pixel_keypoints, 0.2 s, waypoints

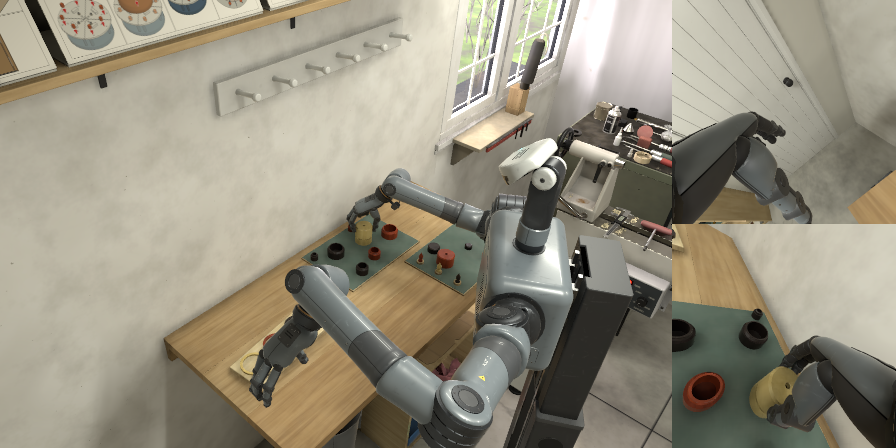R 99 13 2024, -1 79 61, -100 -7 7, 51, tips 15 13 123, 27 80 124, 6 81 124, -14 43 57. L -111 302 1159, -2 79 61, 74 -40 54, 96, tips 17 13 122, 29 -106 123, 6 -107 125, -18 -107 121. Camera 2169, 2 -80 -60

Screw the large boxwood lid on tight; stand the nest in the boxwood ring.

R528464501534510496520502506t506538490i499480497m500481495r500500500 L441661501
